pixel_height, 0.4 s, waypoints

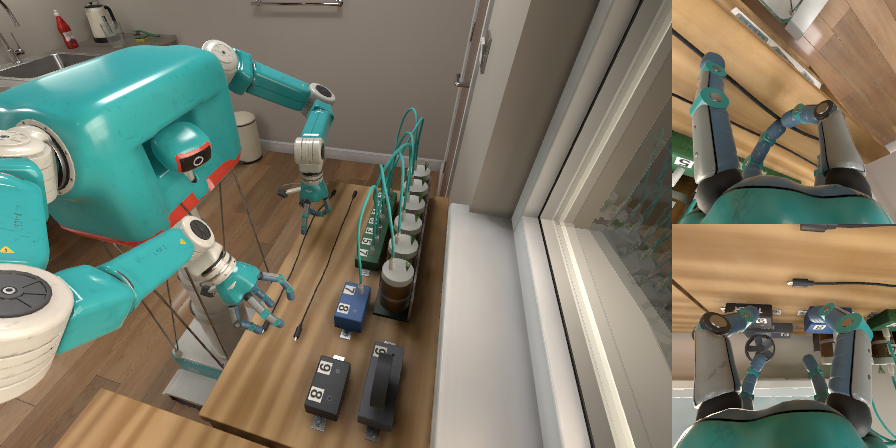R -143 558 382, 60 79 -14, 70 -43 56, 72, tips 0 -43 123, 43 0 123, 0 43 123, -43 0 123. L -83 632 770, 0 100 0, -92 0 40, 0, tips 0 5 111, 78 0 121, 0 -7 111, -82 0 119. Base. Camera 672, -2 66 75, 100 4 0

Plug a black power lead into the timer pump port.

R273311113500500500501i500500500m500501500r500500500 L311172186500500500500t500493494i500500500m500511492r497500498 B500500500
